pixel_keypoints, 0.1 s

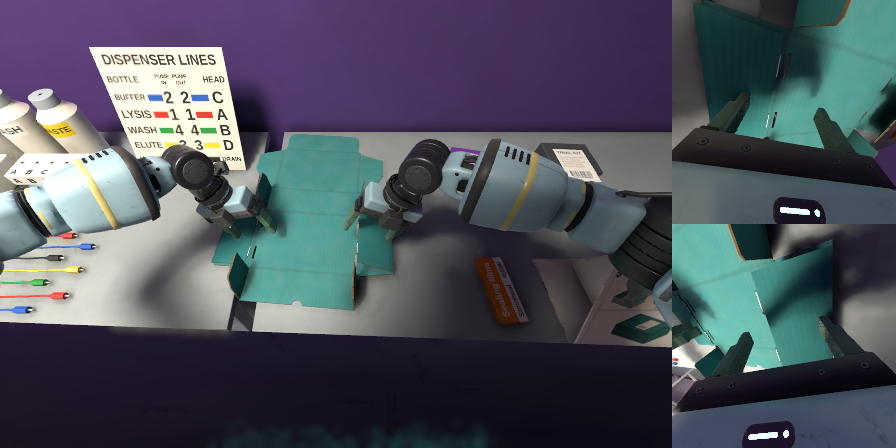R 73 13 626, -35 51 79, 93 27 24, 92. L -193 15 664, 35 56 75, 93 -13 -33, 90. Base. Head 2 56. Camera 591, 0 -56 -83

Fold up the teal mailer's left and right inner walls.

R556472536508506530549525529 L385464512438505507400515510 B500500500
